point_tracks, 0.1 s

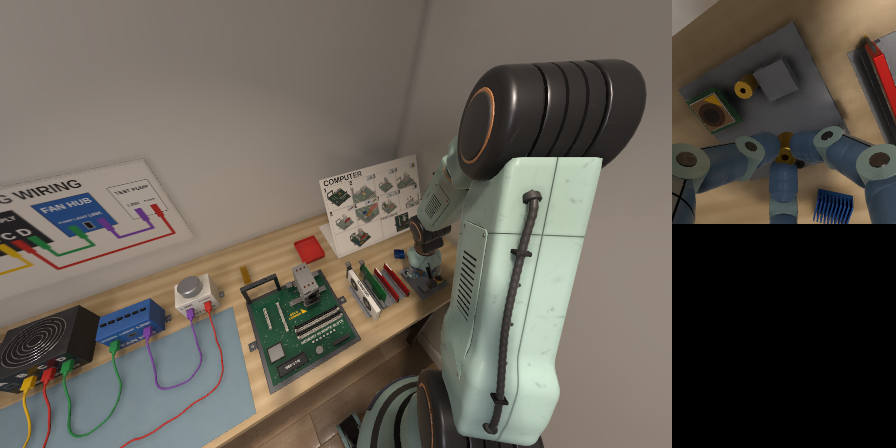R 280 157 737, 21 61 76, -84 -28 46, 8, tips 0 -11 146, 11 6 146, -10 5 145. Base. Camera 697, 0 -71 -70
0: (423.4, 252.1, 0.645)
1: (424.6, 272.4, 0.730)
2: (415.9, 269.2, 0.743)
3: (0.000, -0.011, 0.146)
4: (0.011, 0.006, 0.146)
5: (-0.010, 0.005, 0.145)
base: (0.000, 0.000, 0.000)

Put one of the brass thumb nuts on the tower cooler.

0: (412.0, 250.3, 0.626)
1: (413.3, 271.0, 0.713)
2: (407.0, 268.7, 0.722)
3: (0.000, 0.000, 0.140)
4: (-0.004, -0.002, 0.137)
5: (0.004, -0.002, 0.137)
